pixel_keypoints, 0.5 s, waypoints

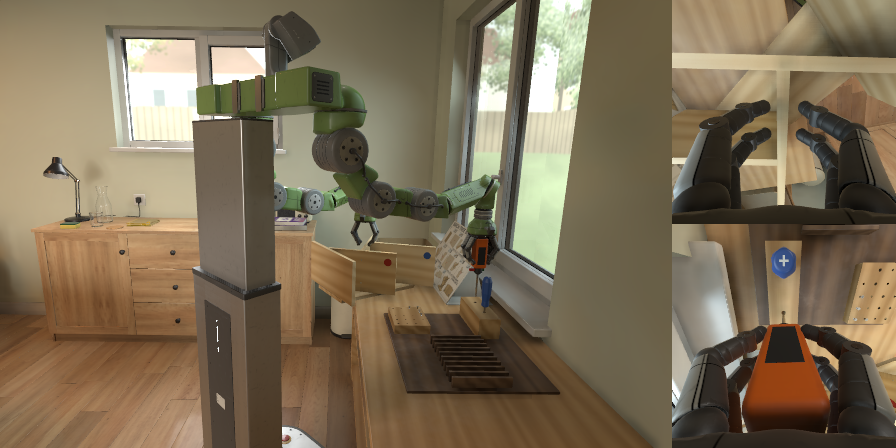R 502 126 1361, -2 98 20, -100 -1 -3, 35, tips 18 -25 145, 18 26 146, -18 26 146, -18 -25 146. L 125 77 1676, -1 98 21, -96 -6 26, 30, tips 18 23 147, 18 -23 146, -18 -23 146, -18 23 146. Base. Camera 1362, 1 -98 -20

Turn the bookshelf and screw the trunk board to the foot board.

R644501500646551500635551500t500535482i500449467m500449467r500550469 L528482499521522500534524498t500500499i500500500m500499500r500500500 B500500500
